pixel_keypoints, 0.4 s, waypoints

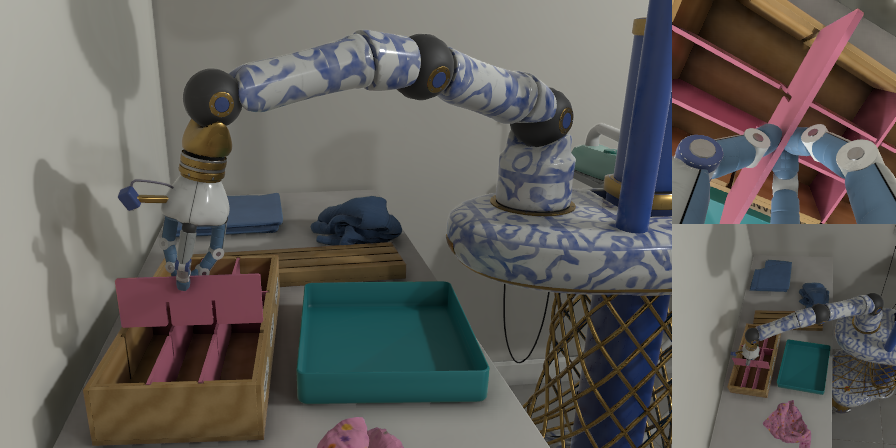R -210 75 827, -22 93 30, -5 -32 95, 0, tips 0 -10 146, 5 4 145, -5 4 145. Base. Camera 504, -1 -95 -32

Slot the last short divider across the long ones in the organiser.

R363469501345603477354575524t500529479i465479465m533480465 B500500500
